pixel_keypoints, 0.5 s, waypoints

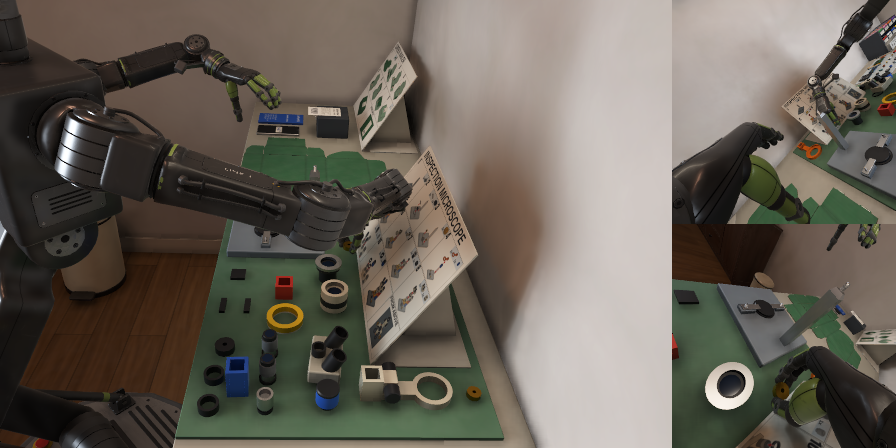R 30 48 1247, -7 84 54, -53 -48 70, 18, tips 15 31 124, 24 63 125, 7 64 124, -10 41 57, -22 41 52. L -208 -289 1394, 39 88 28, -79 17 58, 96, tips 15 12 123, 21 -106 124, 4 -106 125, -13 -107 122, -28 -104 102. Base. Camera 778, 6 -84 -54

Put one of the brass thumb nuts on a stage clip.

R487394459486472465481464457t501512497i499494498m500494498r500502499l500501498 L398264500 B500500499
